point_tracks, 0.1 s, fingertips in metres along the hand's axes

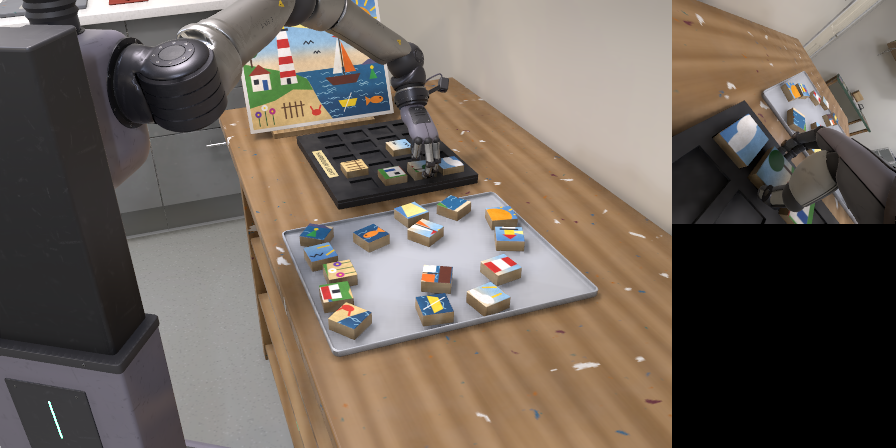R 167 -110 1305, -2 85 52, 28 51 -81, 39, tips 12 12 104, 20 64 105, 5 64 105, -8 37 46. Base. Camera 610, -5 -86 -51
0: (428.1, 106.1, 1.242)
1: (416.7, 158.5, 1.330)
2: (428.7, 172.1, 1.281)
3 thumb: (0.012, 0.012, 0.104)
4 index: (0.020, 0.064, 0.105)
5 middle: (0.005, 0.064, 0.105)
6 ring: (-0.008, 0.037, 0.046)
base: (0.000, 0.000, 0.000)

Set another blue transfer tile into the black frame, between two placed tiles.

0: (423.5, 107.0, 1.248)
1: (417.5, 161.9, 1.327)
2: (426.5, 171.3, 1.289)
3 thumb: (0.013, 0.026, 0.102)
4 index: (0.019, 0.057, 0.104)
5 middle: (0.005, 0.057, 0.103)
